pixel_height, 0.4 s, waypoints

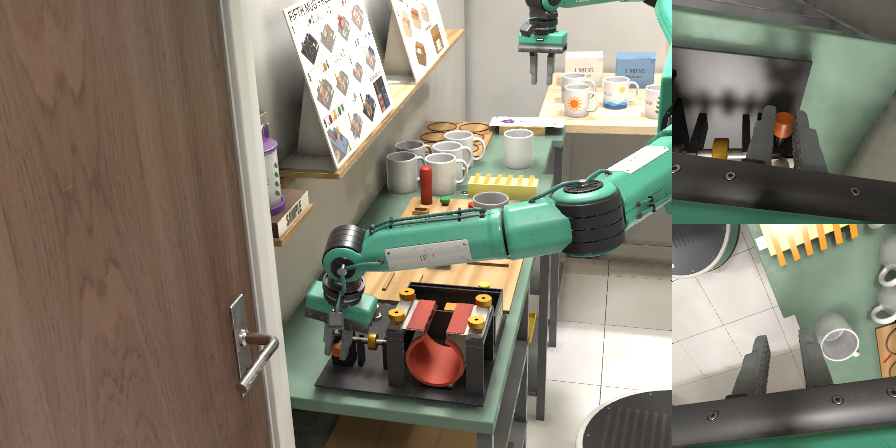R 483 563 2160, 0 100 1, -89 0 46, 28. L -53 785 1287, -14 97 20, -93 -20 30, 16. Base. Camera 849, -3 39 92, 100 7 0

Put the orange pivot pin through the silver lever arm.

R541079285 L337346063500500500484 B500500500
